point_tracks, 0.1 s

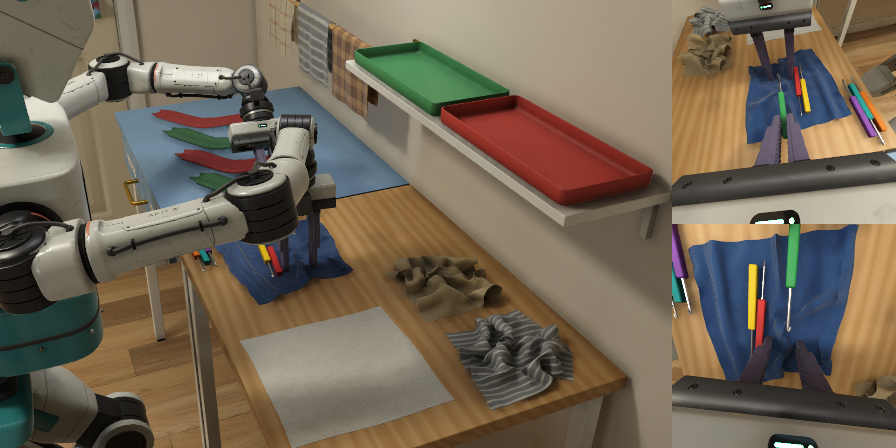R -68 70 1404, 0 86 50, 97 -12 21, 41. L -118 -47 1509, 23 95 -22, -95 16 -28, 10. Base. Camera 1554, 0 -87 -50
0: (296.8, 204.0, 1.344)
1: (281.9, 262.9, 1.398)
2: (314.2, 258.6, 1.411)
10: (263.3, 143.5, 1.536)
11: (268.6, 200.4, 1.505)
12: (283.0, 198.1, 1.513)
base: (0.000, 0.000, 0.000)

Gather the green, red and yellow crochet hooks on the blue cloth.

0: (297.4, 207.2, 1.346)
1: (281.3, 266.2, 1.399)
2: (315.9, 261.3, 1.414)
10: (263.6, 143.7, 1.536)
11: (269.9, 200.4, 1.506)
12: (282.3, 198.4, 1.513)
